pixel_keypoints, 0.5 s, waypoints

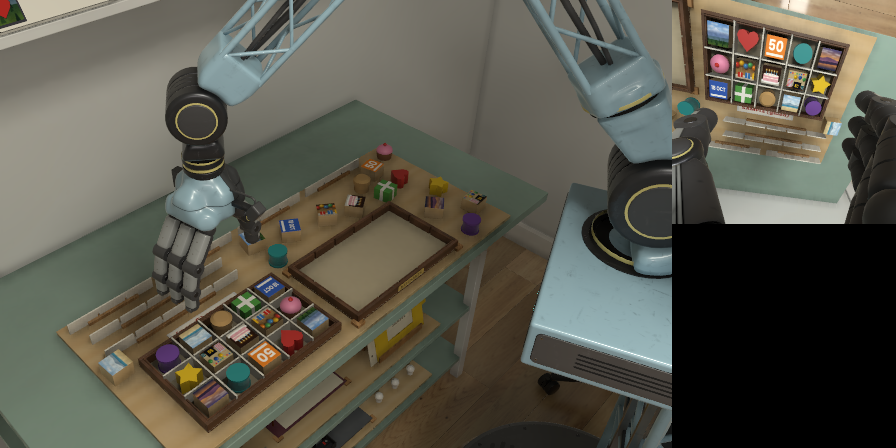R -191 58 1111, -1 78 63, -58 51 -64, 148, tips 0 -87 176, 30 85 178, 0 85 178, -30 85 178. Base. Camera 987, 2 -78 -63

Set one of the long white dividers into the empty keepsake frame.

R370484492415538486338611500t500504499i500495500m500495500r500495500
